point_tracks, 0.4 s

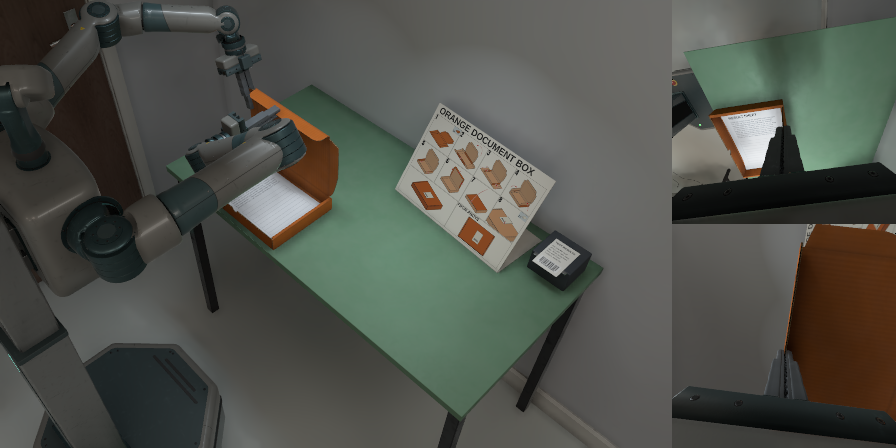R -173 -318 1850, 71 -56 43, 4 64 77, 2. L -257 -366 1988, 20 81 55, 71 -50 49, 2. Base. Camera 2223, 1 -68 -74
0: (241.0, 131.9, 1.799)
1: (273.4, 107.9, 1.841)
2: (274.3, 113.8, 1.858)
10: (239.5, 65.7, 1.922)
11: (253.3, 101.4, 1.993)
12: (247.6, 104.4, 1.982)
base: (0.000, 0.000, 0.000)

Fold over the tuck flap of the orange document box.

0: (237.6, 107.2, 1.735)
1: (272.5, 98.2, 1.814)
2: (267.7, 113.7, 1.836)
10: (239.6, 65.5, 1.923)
11: (252.9, 101.5, 1.993)
12: (247.7, 104.2, 1.983)
